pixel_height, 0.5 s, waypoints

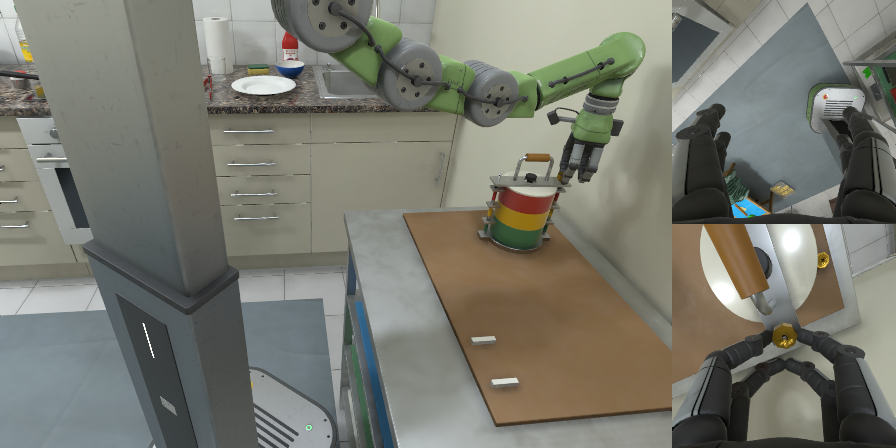R 542 441 875, -1 100 0, 30 0 95, 23, tips 17 -18 147, 18 21 147, -18 7 143, -18 -6 143. L -450 433 1237, 0 100 0, 83 0 -55, 126, tips 18 74 147, 18 -74 147, -18 -74 147, -18 74 147. Base. Camera 629, 2 56 83, 100 -3 0

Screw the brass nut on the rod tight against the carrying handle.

R574171199500500500514t501494499i500507499m500514502r500485502 L174105196500500500500 B500500500
